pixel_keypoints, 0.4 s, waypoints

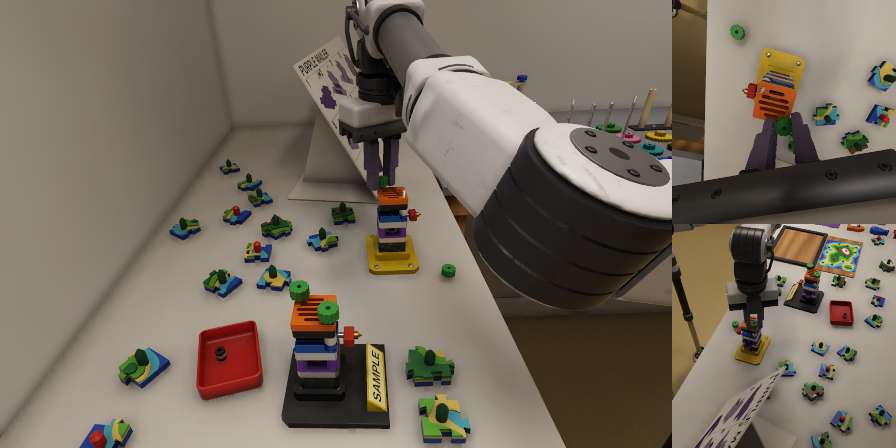R 67 -68 607, 5 85 52, -88 28 -38, 18. Base. Camera 386, -5 -86 -51

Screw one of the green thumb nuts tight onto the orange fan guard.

R545311501555424514532441488 B500500500
